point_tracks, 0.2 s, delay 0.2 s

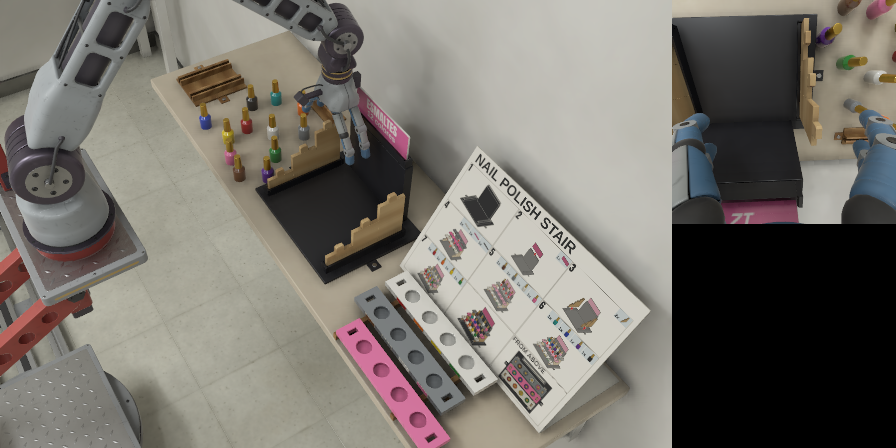R -2 -191 1549, -3 63 77, -52 -67 53, 126, tips 19 -87 138, 18 88 138, -18 88 138, -18 -88 138. Base. Camera 1215, 1 -64 -77
0: (335.5, 86.0, 1.456)
1: (352.7, 152.6, 1.510)
2: (316.3, 110.1, 1.588)
3: (0.019, -0.087, 0.138)
4: (0.018, 0.088, 0.138)
5: (-0.018, 0.088, 0.138)
6: (-0.018, -0.088, 0.138)
base: (0.000, 0.000, 0.000)

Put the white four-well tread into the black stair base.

0: (357.0, 104.3, 1.370)
1: (373.8, 174.5, 1.423)
2: (334.1, 128.5, 1.501)
3: (0.019, -0.081, 0.142)
4: (0.018, 0.081, 0.143)
5: (-0.018, 0.080, 0.143)
6: (-0.018, -0.080, 0.143)
